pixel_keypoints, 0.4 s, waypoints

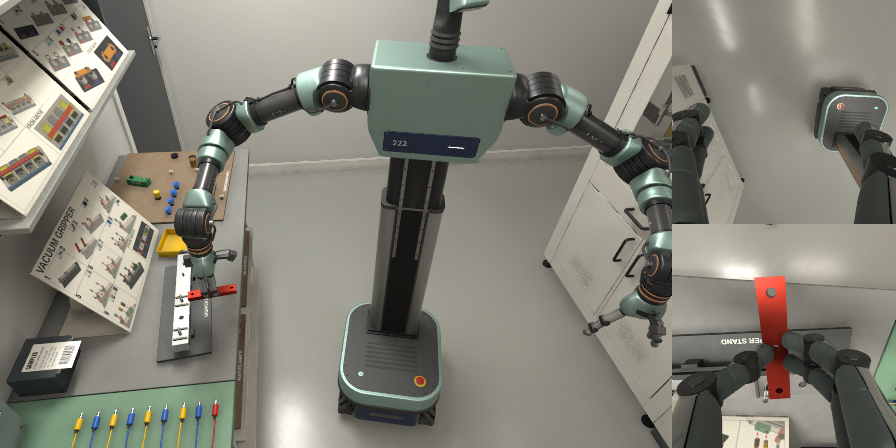R -333 176 1187, -1 76 65, 23 63 -74, 7, tips 0 -18 143, 12 6 145, -12 6 145. L 691 267 1075, -1 75 67, -99 -10 9, 126, tips 0 75 145, 12 -74 147, -12 -74 147. Base. Camera 1046, 1 -75 -66

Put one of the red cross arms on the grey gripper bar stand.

R342580454352623454353632458t500516493i500487494m500488494 L806617500751658500814668500 B500500500
